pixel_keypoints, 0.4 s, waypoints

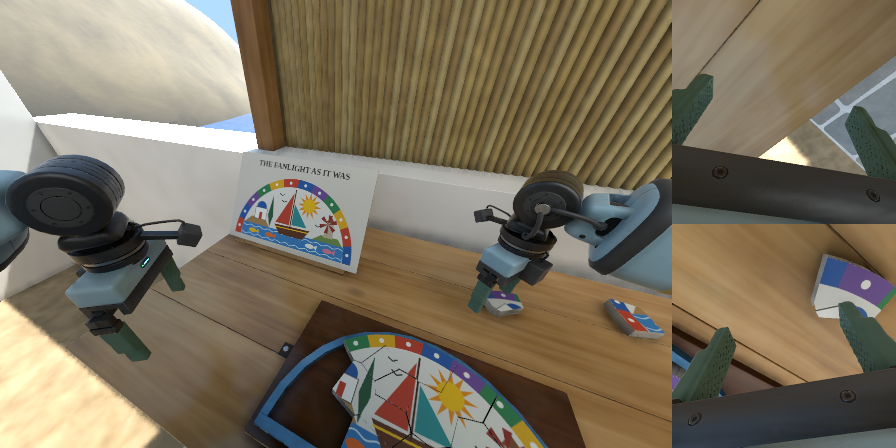R 302 138 434, 0 84 54, 89 -24 38, 86. L -277 142 353, 0 84 55, 16 54 -83, 110. Base. Camera 424, 0 -84 -55

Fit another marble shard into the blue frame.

R697531596646600624694596542 L285546502 B499500500
